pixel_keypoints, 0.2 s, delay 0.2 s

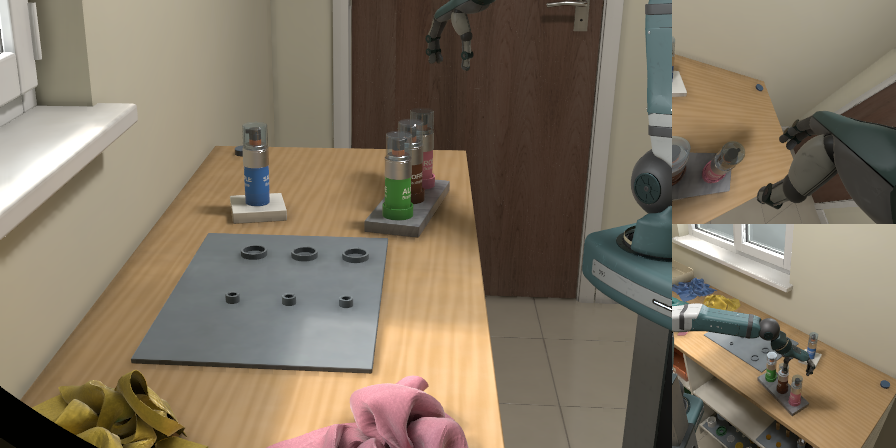R 218 -314 1786, 0 93 36, -56 -29 77, 70, tips 15 5 124, 24 89 126, 6 89 126. Base. Camera 1411, -1 -94 -35

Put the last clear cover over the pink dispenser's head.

R618158502632258502601248502t501500500i500500500m500500500 B500500500
